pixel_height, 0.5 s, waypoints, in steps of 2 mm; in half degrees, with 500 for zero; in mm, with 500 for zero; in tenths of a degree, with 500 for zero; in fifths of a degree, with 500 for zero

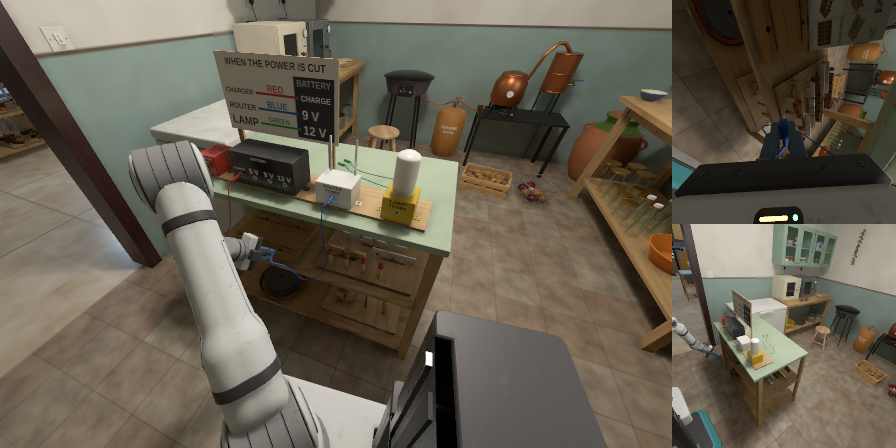R -231 675 638, 52 67 53, 33 -73 60, 11. Base. Head -75 40. Camera 1369, 0 64 77, 100 0 0

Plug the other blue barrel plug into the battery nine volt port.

R253224401535539546489 B500500500 E501500
